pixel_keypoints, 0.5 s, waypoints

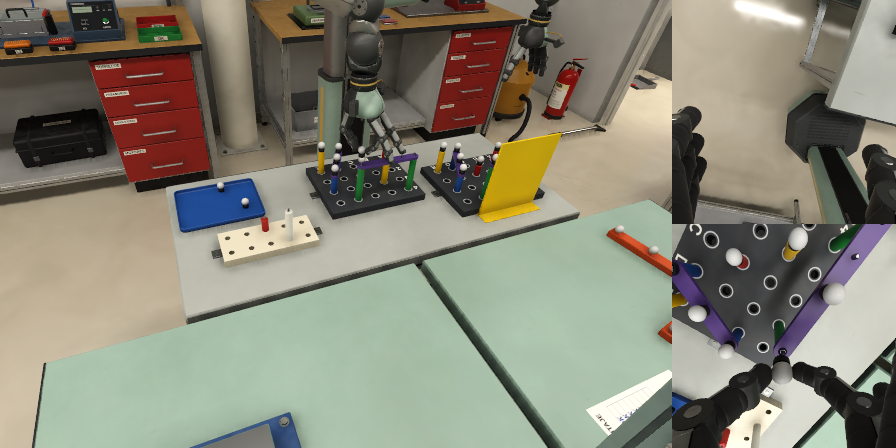R 64 -185 1005, 2 78 63, 87 29 -39, 15, tips 0 -19 145, 23 91 138, 0 14 146, -23 82 143. L 600 -489 1354, -4 76 65, -85 31 -42, 126, tips 0 76 145, 23 -74 147, 0 -74 147, -23 -74 147. Base. Camera 1540, 4 -76 -65

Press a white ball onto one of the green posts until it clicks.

R527321508522390505530393510t500506498i500500500m500491497r500500500 L696215500 B500500500
